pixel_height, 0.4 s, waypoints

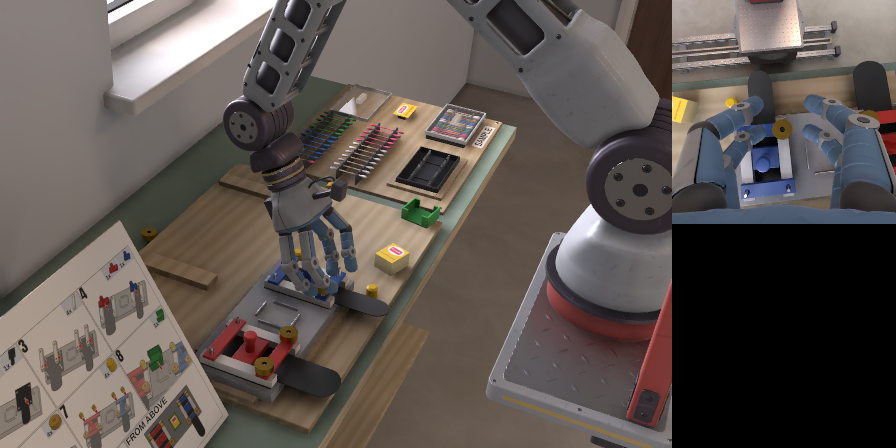R 43 807 1062, 45 85 -28, -48 -3 -87, 42, tips 18 -29 147, 18 29 147, -18 29 146, -18 -29 147. Camera 899, 4 56 83, 100 -6 0

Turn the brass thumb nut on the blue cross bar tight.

R326272093500436546483t500510499i500488498m500489498r500512498
